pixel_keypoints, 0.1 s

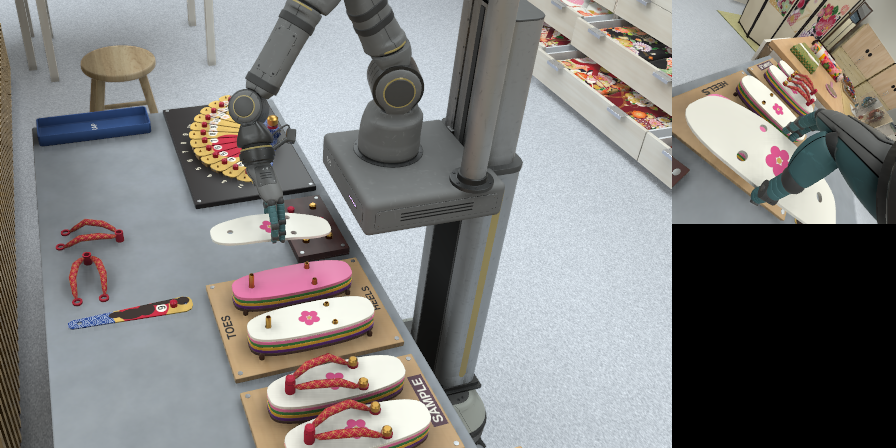R -117 -1 1431, -2 81 59, 31 57 -76, 76, tips 12 -5 104, 18 85 105, 3 83 105. Base. Camera 984, 5 -80 -60

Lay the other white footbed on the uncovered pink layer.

R454447481448507481462550483t500502501i500500500m500499500 B500500500
